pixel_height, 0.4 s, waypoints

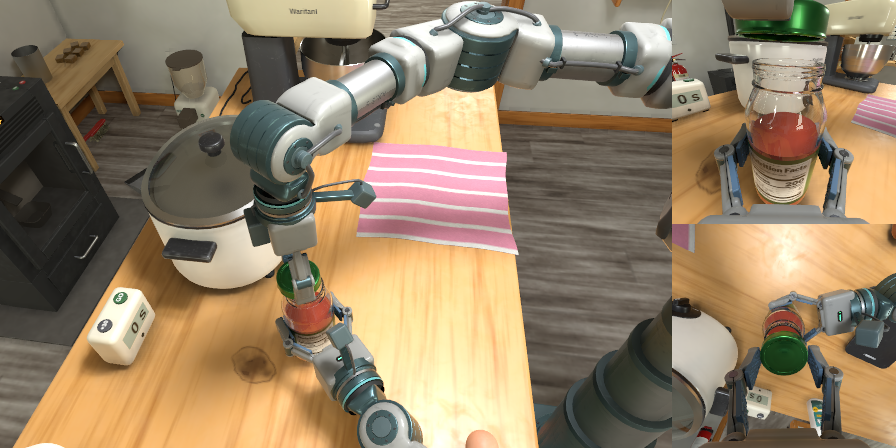R -75 498 373, 0 100 0, 32 0 -95, 59. L -74 610 383, -51 9 85, 86 0 52, 73. Camera 687, -3 73 68, 100 5 0

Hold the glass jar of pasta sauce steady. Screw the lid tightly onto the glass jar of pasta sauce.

R302274182500500500490 L306312076500500500490
